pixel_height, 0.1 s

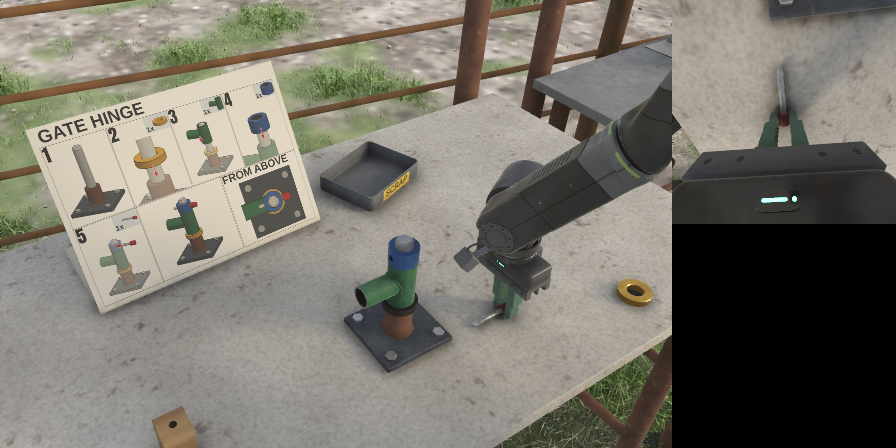R 268 728 707, 7 100 4, -52 0 85, 15. Camera 742, 0 62 78, 100 0 0

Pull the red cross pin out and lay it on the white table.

R505304014500500500523
